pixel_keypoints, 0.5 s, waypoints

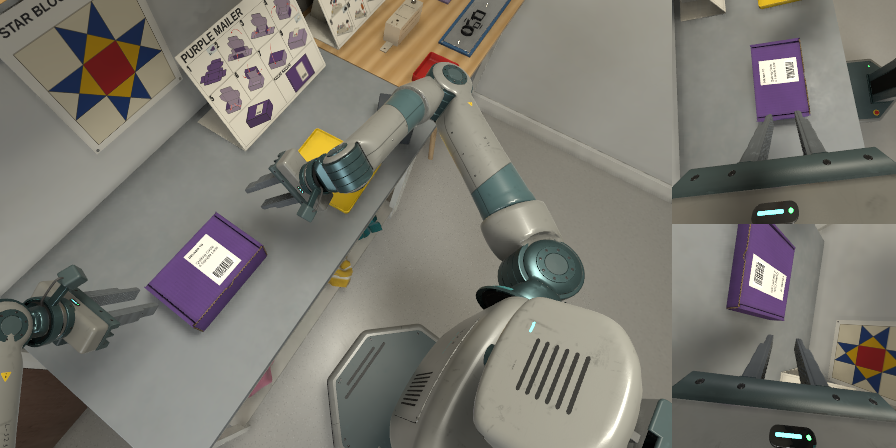R -168 -62 808, -73 13 67, -57 -66 -49, 40. L -378 150 709, 22 6 97, 83 52 -22, 40. Base. Camera 911, 1 -41 -91

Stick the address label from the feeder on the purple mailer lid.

R460439498433469499415441498 L251630502316627501294601501 B500500500
